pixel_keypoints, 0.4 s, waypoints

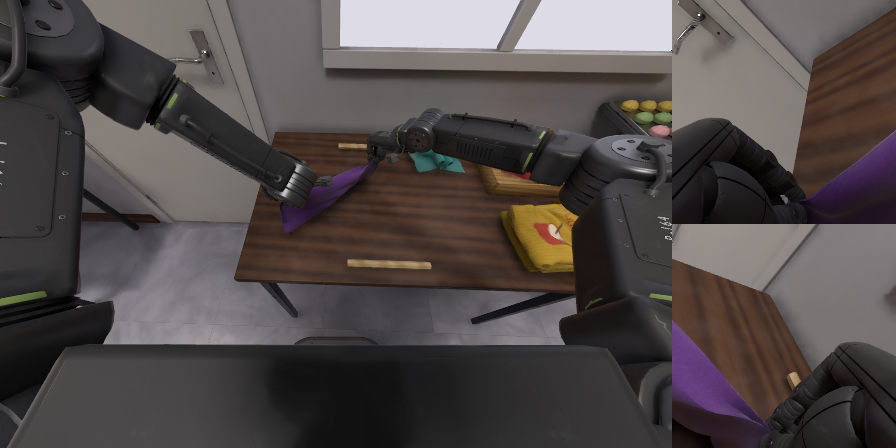R 105 -187 659, -11 44 89, -62 -73 28, 0, tips 13 30 104, 16 43 105, 3 42 105, -10 39 103, -24 40 92. L -134 -75 585, -11 44 89, 51 79 -32, 0, tips 13 -35 103, 18 -46 106, 3 -44 104, -11 -40 103, -23 -41 92. Base. Head 0 58. Camera 1335, 0 -53 -85

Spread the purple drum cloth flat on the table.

R546335461535391469530385468t502520492i501487495m500495497r500501500 L438397468447453472442440477t502485493i499512495m500503498r500500500l500500500 B500500500 E500500
